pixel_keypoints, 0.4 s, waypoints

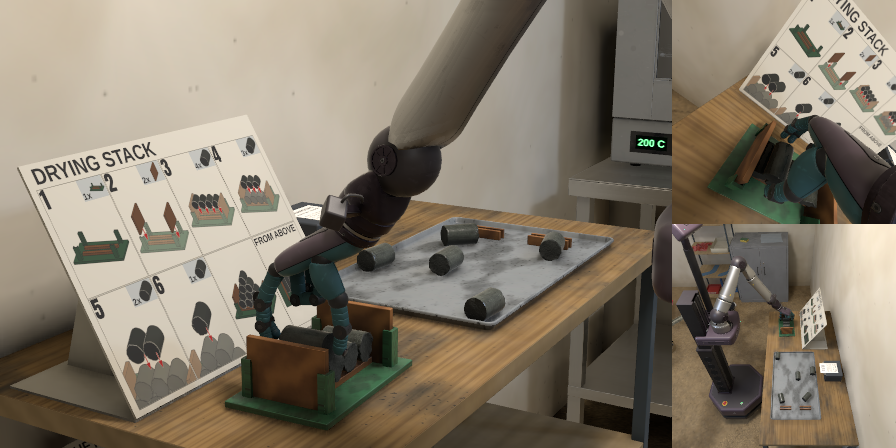R -35 125 1243, 0 97 24, -88 -11 47, 74, tips 15 2 124, 24 91 125, 6 91 125, -10 41 65, -21 39 58. Base. Camera 502, -1 -97 -25

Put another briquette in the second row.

R473448506510615504441595509t500500500i500500500m500500500r500500501l500500501 B500500500
